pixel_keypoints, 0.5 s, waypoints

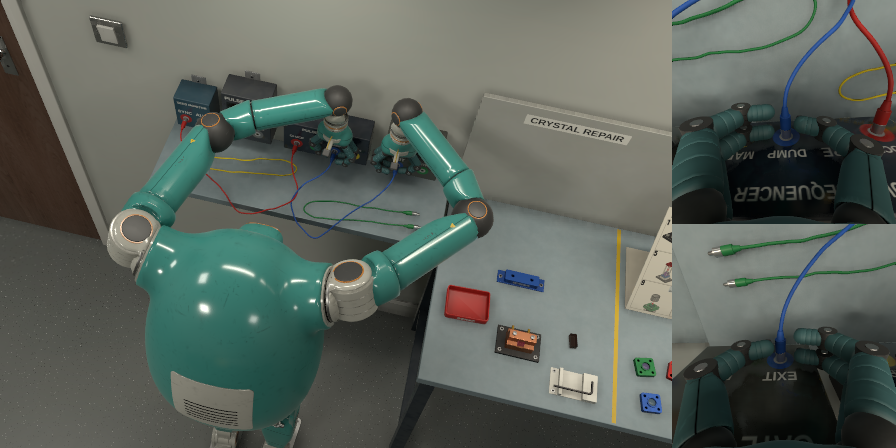R 152 -138 1924, -7 52 85, -98 -20 5, 19, tips 0 -19 130, 12 17 131, -12 18 130. L -8 -173 1938, -5 51 86, -94 -31 13, 19, tips 0 18 130, 12 -17 131, -12 -17 130. Base. Camera 1650, 6 -53 -85

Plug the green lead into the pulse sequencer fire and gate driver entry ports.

R568400464567442467555435468t500501499i500500500m500500500 L498374465491413467501421466t500500501i500500500m500500500 B500500500
